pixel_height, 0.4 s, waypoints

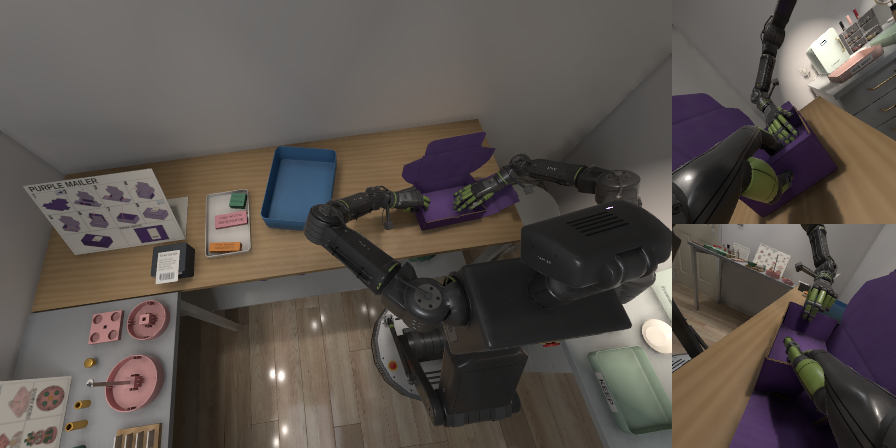R 503 1123 570, -12 94 -31, -98 -16 -11, 0, tips 55 104 74, 22 116 120, 4 122 122, -14 119 117, -37 118 91. L 274 1070 540, 43 90 8, -88 44 -17, 11, tips 15 -42 121, 23 -67 126, 7 -67 125, -10 -43 56, -22 -41 51. Base. Camera 1130, -3 91 41, 100 3 0

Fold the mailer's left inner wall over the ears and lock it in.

R473208007503499502501t500500500i500502500m500499500r499499501l500502498 L417210054500500499491t503477489i498517494m499516493r500500501l500500500 B500500500
